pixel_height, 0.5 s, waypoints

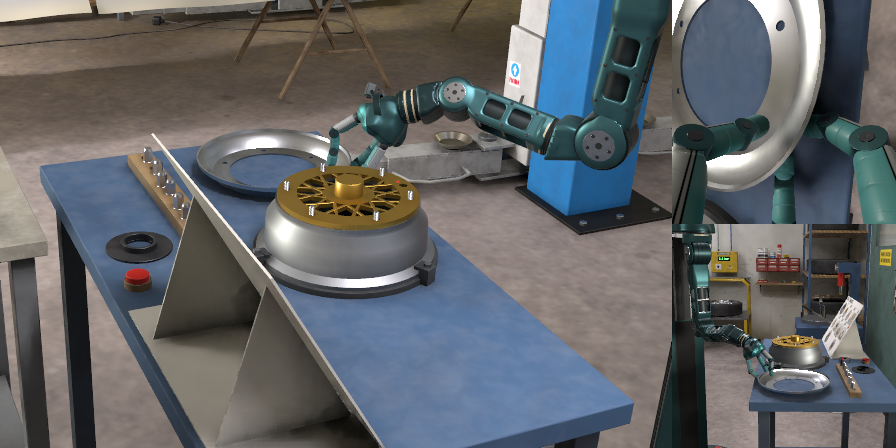R 50 792 1861, -57 82 8, 81 57 -11, 29, tips 0 -23 152, 20 11 152, -20 11 152. Base. Camera 813, 2 44 90, 100 -4 0

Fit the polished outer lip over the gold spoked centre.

R343167021500500500485t500508500i493495500m507496500 B500500500
